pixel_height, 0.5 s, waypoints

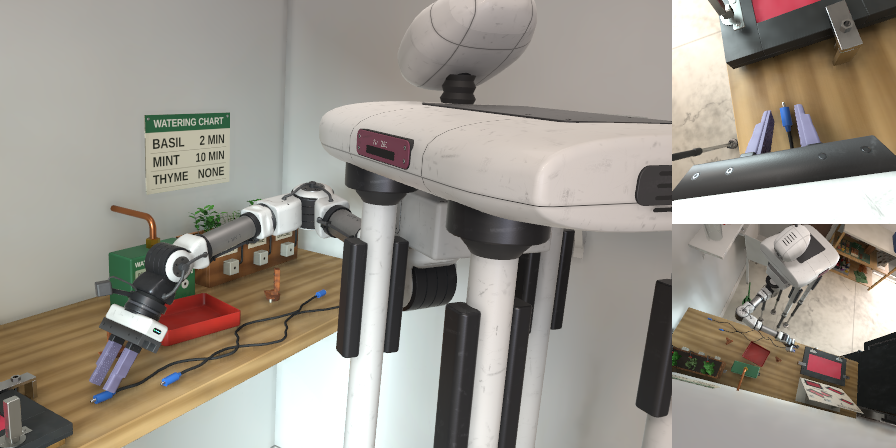R -362 519 966, -36 79 -50, -80 1 60, 30. Base. Camera 554, 1 23 97, 100 -5 0

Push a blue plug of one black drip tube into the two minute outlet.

R104388019500500500470 B500500500
